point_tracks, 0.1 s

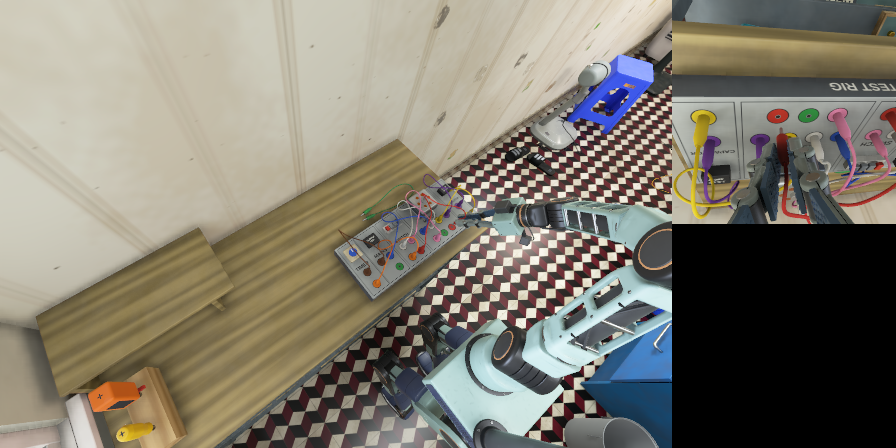R 413 -12 988, -53 6 84, -55 73 -40, 11. Base. Camera 952, 4 -47 -88
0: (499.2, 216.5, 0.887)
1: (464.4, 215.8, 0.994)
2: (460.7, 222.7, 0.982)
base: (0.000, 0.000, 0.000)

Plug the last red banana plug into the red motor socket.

0: (496.4, 213.3, 0.880)
1: (463.3, 216.9, 0.990)
2: (460.9, 221.4, 0.982)
